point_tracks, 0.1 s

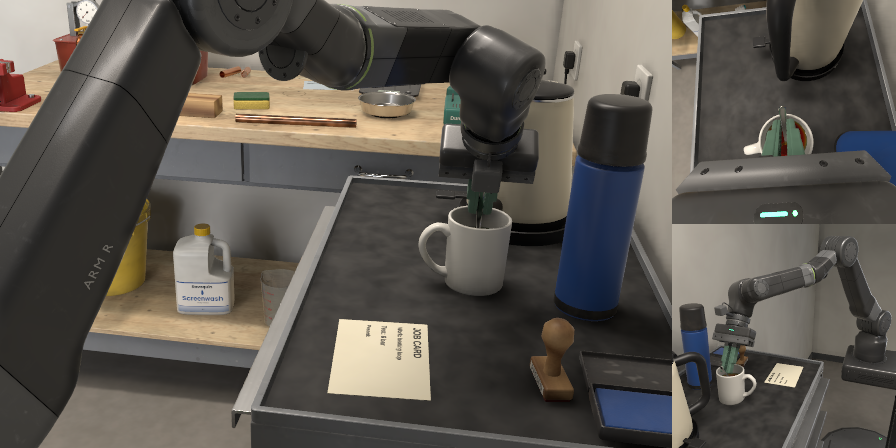R 186 -27 975, 6 58 81, 99 9 -14, 7. Camera 1429, 2 -92 -40
0: (488.9, 139.0, 0.877)
1: (468.9, 200.8, 0.977)
2: (490.4, 202.5, 0.973)

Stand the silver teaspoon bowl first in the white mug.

0: (488.2, 139.1, 0.877)
1: (463.8, 200.6, 0.978)
2: (495.6, 202.9, 0.972)
